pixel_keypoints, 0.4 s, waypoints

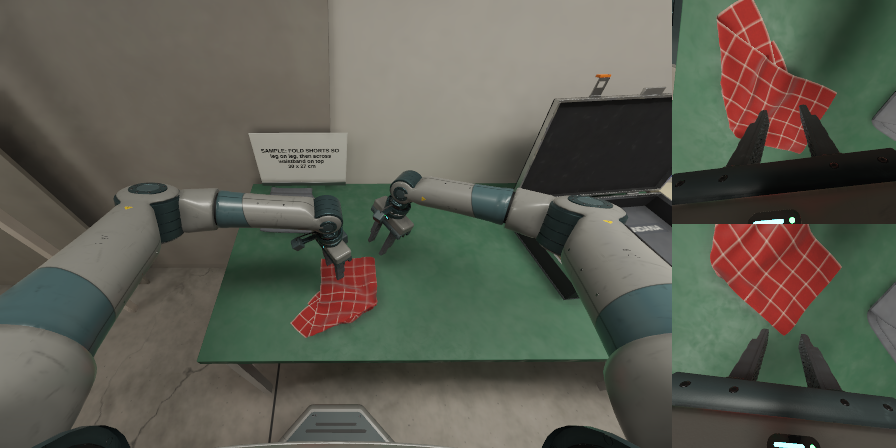R 139 70 857, -17 64 75, -54 -70 47, 48. L -4 137 787, 7 61 79, -54 -64 55, 48. Base. Head 0 49. Camera 807, 0 -66 -75

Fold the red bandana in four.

R548499512539548500535519521 L488505595490526586491554573 B500500500
